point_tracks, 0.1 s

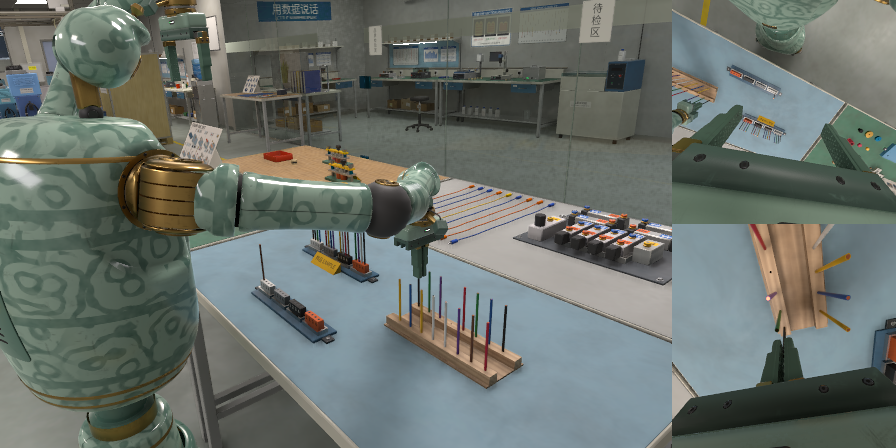R 192 108 1117, 7 94 33, -81 24 -53, 4. L -315 -322 1056, 6 94 34, -75 -18 63, 110. Base. Camera 1405, -6 -94 -34
0: (418.2, 220.9, 1.077)
1: (422.4, 268.9, 1.123)
2: (415.0, 271.9, 1.110)
10: (180.1, 14.3, 1.016)
11: (173.1, 74.7, 1.097)
12: (206.9, 73.9, 1.015)
base: (0.000, 0.000, 0.000)

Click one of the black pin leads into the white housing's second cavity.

0: (415.7, 209.6, 1.070)
1: (419.5, 258.5, 1.115)
2: (413.1, 261.0, 1.105)
10: (180.0, 14.3, 1.016)
11: (173.0, 74.7, 1.097)
12: (206.8, 73.9, 1.015)
